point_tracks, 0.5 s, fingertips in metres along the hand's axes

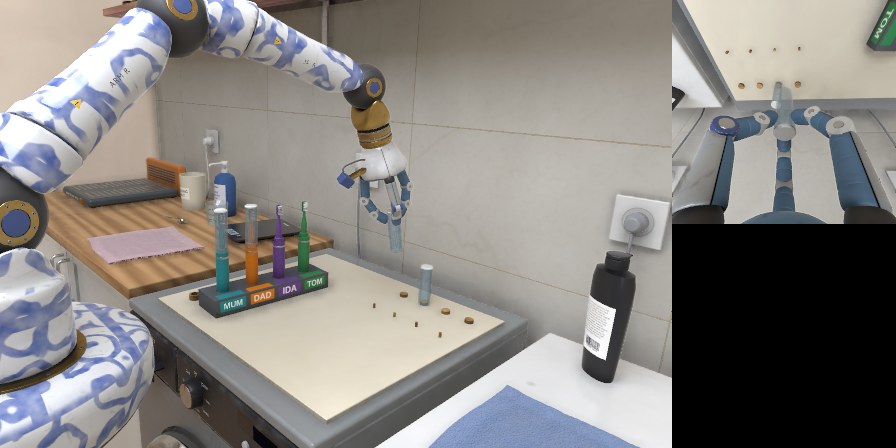R 110 -16 972, 25 87 42, -18 -39 90, 18, tips 0 -16 145, 15 9 146, -15 9 144. Base. Camera 441, 3 -96 -26
0: (379.1, 156.7, 0.921)
1: (395.3, 218.6, 0.955)
2: (389.6, 211.2, 0.989)
3 thumb: (0.000, -0.016, 0.145)
4 index: (0.015, 0.009, 0.146)
5 middle: (-0.015, 0.009, 0.144)
base: (0.000, 0.000, 0.000)

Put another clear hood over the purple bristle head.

0: (325.5, 125.3, 0.949)
1: (338.2, 188.4, 0.977)
2: (333.6, 182.3, 1.015)
3 thumb: (0.000, 0.012, 0.127)
4 index: (-0.021, -0.012, 0.113)
5 middle: (0.018, -0.009, 0.118)
